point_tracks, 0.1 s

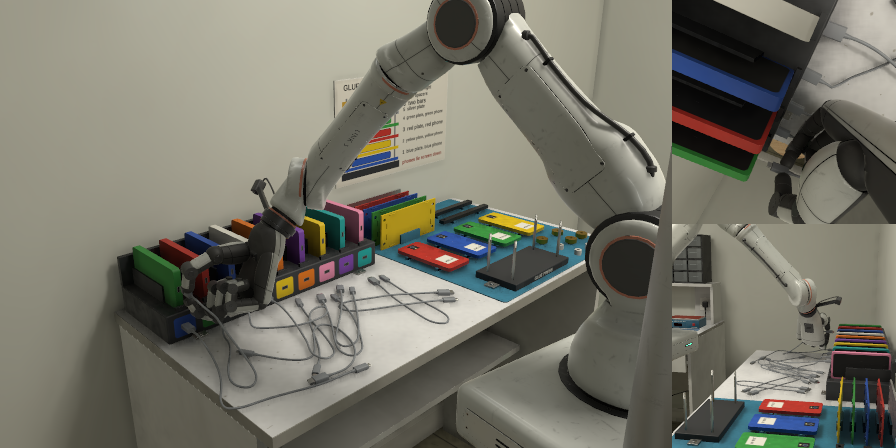R -260 126 1071, -87 31 -38, 16 91 37, 0, tips 24 52 155, 26 80 157, 9 64 89, -15 61 80, -31 59 73. Base. Camera 572, -2 -94 -34
0: (247.1, 273.1, 1.116)
1: (180.1, 292.1, 1.067)
2: (183.1, 302.4, 1.074)
3: (0.024, 0.052, 0.155)
4: (0.026, 0.080, 0.157)
5: (0.009, 0.064, 0.089)
6: (-0.015, 0.061, 0.080)
7: (-0.031, 0.059, 0.073)
base: (0.000, 0.000, 0.000)

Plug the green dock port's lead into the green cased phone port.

0: (244.7, 275.6, 1.125)
1: (178.0, 294.1, 1.076)
2: (180.9, 304.3, 1.083)
3: (0.025, 0.059, 0.152)
4: (0.027, 0.074, 0.154)
5: (0.009, 0.064, 0.090)
6: (-0.015, 0.061, 0.079)
